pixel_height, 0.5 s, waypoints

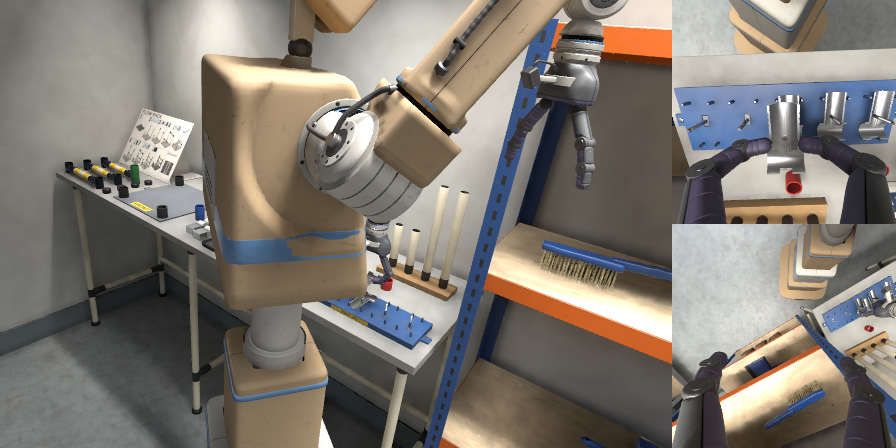R 338 138 641, 0 100 0, -34 0 94, 126, tips 0 -74 146, 0 74 147. L 148 575 990, -1 100 0, -80 -1 59, 27, tips 0 23 130, 0 -21 131. Base. Camera 670, 4 39 92, 99 -10 0

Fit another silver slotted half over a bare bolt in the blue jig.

R543164532500500500500 L387294079500501499485t500495498i500509496
